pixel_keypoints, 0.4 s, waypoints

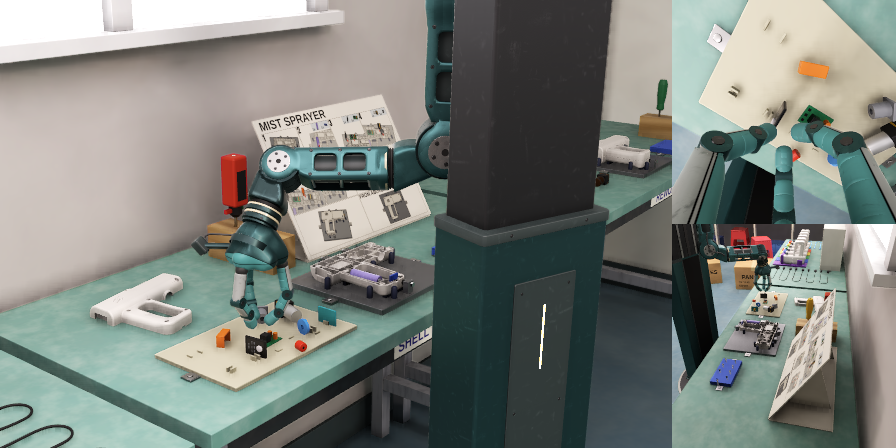R -126 150 1501, 0 95 30, 54 -26 80, 18, tips 0 -18 153, 15 9 152, -15 8 153. Base. Camera 674, 0 -95 -30

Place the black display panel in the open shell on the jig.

R419564504415671505427661502t500500500i500500500m501500500 B500500500
